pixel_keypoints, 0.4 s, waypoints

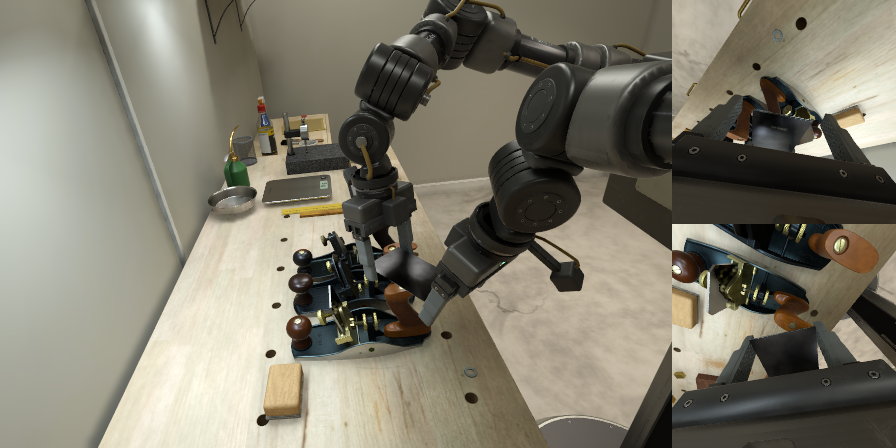R 87 61 633, 20 90 38, 78 -38 50, 72. L 165 100 540, -14 67 73, -78 38 -50, 100. Camera 543, -9 -86 -51

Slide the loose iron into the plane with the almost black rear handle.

R521429571517542571545509574 L704541392625663405680595415
